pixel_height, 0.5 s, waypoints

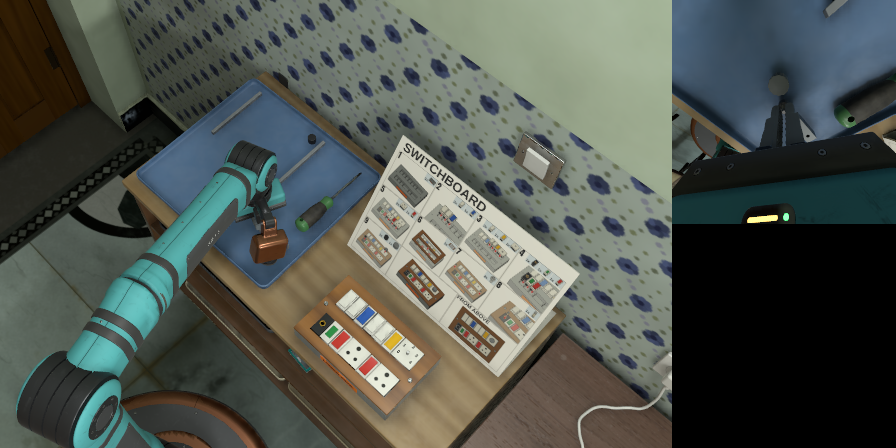R -160 1464 790, 0 100 0, 93 0 37, 6. Camera 1500, 0 88 47, 100 0 0

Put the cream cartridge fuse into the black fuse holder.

R260216069500500500494
